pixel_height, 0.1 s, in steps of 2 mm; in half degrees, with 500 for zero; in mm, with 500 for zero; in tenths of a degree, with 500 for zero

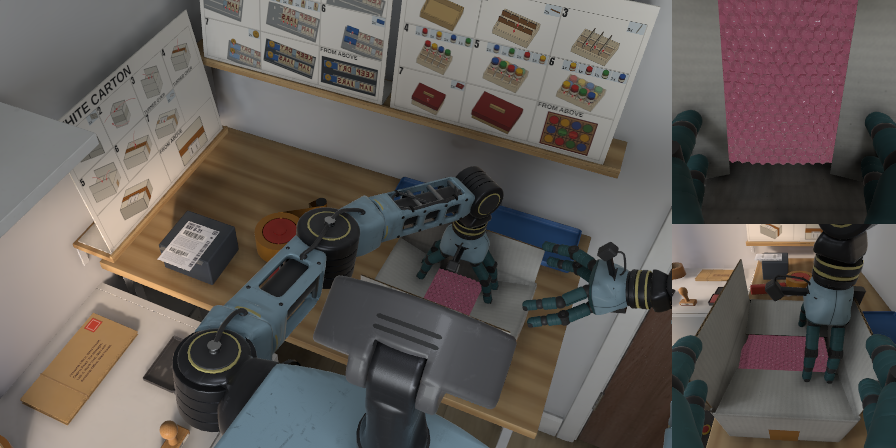R 332 897 691, -83 39 39, 42 -1 91, 112, tips 19 -66 131, 19 66 131, -19 67 130, -19 -69 130. L 221 1032 807, -3 100 -5, -90 -1 43, 112, tips 18 65 131, 19 -66 131, -19 -68 130, -19 69 130. Base. Camera 1993, -1 74 68, 100 1 0

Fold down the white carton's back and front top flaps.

R559292556502495495500t500499500i500500500m500499500r500502501 L455279477499500500500t500501500i500499500m500503501r500495502 B500500500
